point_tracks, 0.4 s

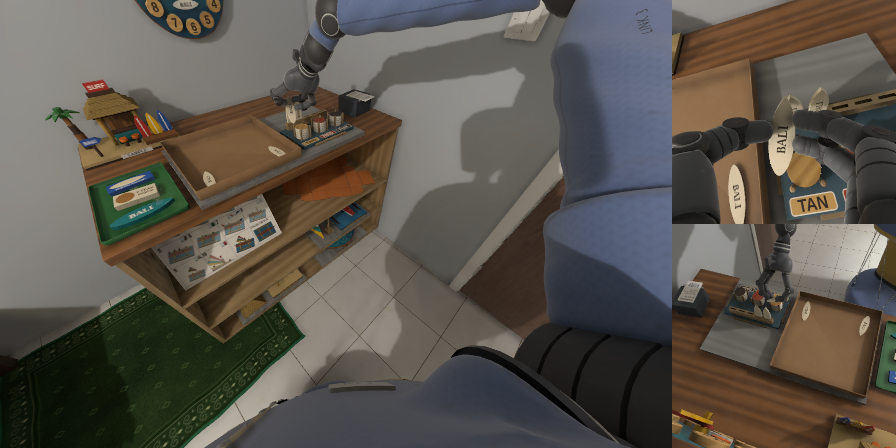R -167 -435 815, -46 9 88, 86 -21 47, 19, tips 0 -23 159, 15 17 160, -15 20 161. Base. Camera 456, 0 -67 -74
0: (299.7, 81.9, 0.709)
1: (283.9, 103.1, 0.806)
2: (294.2, 103.6, 0.824)
3: (0.000, -0.023, 0.159)
4: (0.015, 0.017, 0.160)
5: (-0.015, 0.020, 0.161)
base: (0.000, 0.000, 0.000)

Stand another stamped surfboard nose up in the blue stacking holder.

0: (322.3, 84.3, 0.761)
1: (301.9, 92.2, 0.846)
2: (307.5, 93.0, 0.860)
3: (0.000, -0.011, 0.152)
4: (0.015, 0.008, 0.156)
5: (-0.015, 0.010, 0.157)
